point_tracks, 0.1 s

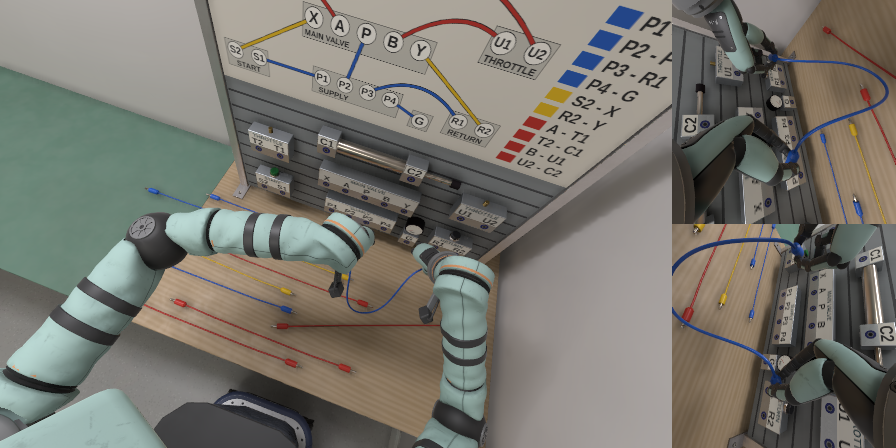R 201 92 680, 36 36 86, -48 -73 50, 2, tips 14 30 105, 13 50 106, 5 38 53. L 20 38 664, -42 9 90, -88 20 -43, 3, tips 12 -28 104, 14 -49 105, 6 -38 53. Base. Camera 809, 11 -49 -86
0: (420.9, 249.5, 0.576)
1: (430.7, 269.2, 0.674)
2: (424.5, 261.2, 0.685)
3: (0.014, 0.030, 0.105)
4: (0.013, 0.050, 0.106)
5: (0.005, 0.038, 0.053)
10: (374.4, 238.0, 0.556)
11: (339.6, 242.0, 0.659)
12: (348.9, 239.5, 0.669)
13: (0.012, -0.028, 0.104)
14: (0.014, -0.049, 0.105)
15: (0.006, -0.038, 0.053)
base: (0.000, 0.000, 0.000)

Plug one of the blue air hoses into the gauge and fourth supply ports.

0: (409.5, 249.4, 0.550)
1: (415.8, 262.0, 0.658)
2: (408.9, 255.2, 0.665)
3: (0.015, 0.044, 0.100)
4: (0.015, 0.035, 0.100)
10: (372.8, 237.9, 0.526)
11: (345.8, 239.0, 0.638)
12: (355.1, 238.2, 0.644)
13: (0.013, -0.039, 0.101)
14: (0.016, -0.037, 0.101)
15: (0.006, -0.038, 0.052)
